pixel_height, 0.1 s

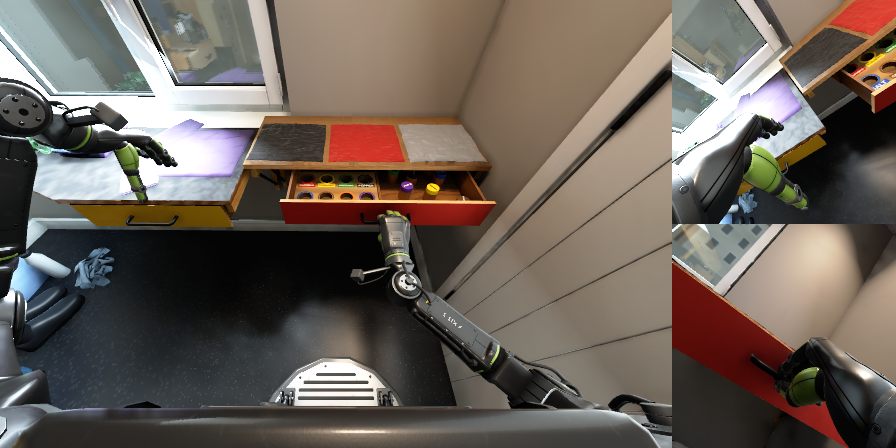R 136 506 431, 0 57 82, 0 -82 57, 0, tips 16 40 123, 21 51 125, 3 49 124, -12 53 122, -27 54 109. L -381 305 382, 0 100 0, 0 0 -100, 96, tips 15 12 123, 21 -106 124, 4 -106 125, -13 -107 122, -28 -104 102. Base. Head 0 50. Camera 543, 0 77 64, 100 0 0

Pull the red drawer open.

R382225040500500502500t505536479i498479488m501493496r501494497l501497499 L156177239500500500500 B500500500 E501500
